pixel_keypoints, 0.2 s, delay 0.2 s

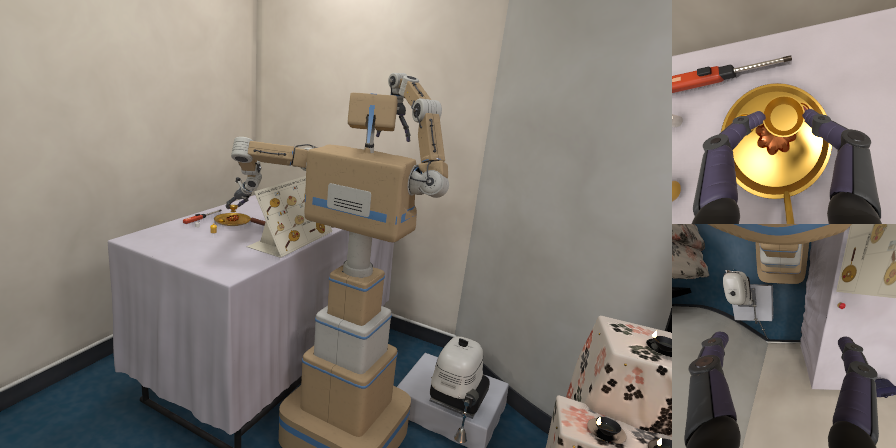R 250 -386 2196, -6 94 33, -84 -22 49, 126, tips 0 -74 146, 0 74 147. L -516 -91 2530, -54 51 67, 69 -19 70, 43, tips 0 30 146, 0 -30 146. Base. Camera 1765, 6 -94 -33

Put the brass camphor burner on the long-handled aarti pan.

R558327500571371500541365500 L407457492401475490393477495t500494498i500509498 B500500500
